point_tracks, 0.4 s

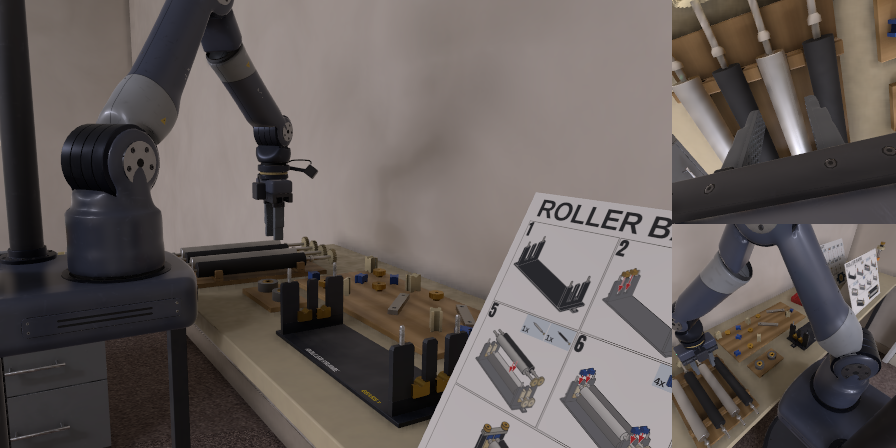R -138 19 1351, -1 99 17, 43 15 -89, 43. Base. Camera 337, 0 -99 -17
0: (272.7, 177.9, 1.331)
1: (268.4, 229.4, 1.380)
2: (278.1, 234.1, 1.323)
base: (0.000, 0.000, 0.000)

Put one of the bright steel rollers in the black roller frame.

0: (249.1, 188.3, 1.313)
1: (246.2, 240.1, 1.362)
2: (254.8, 245.3, 1.305)
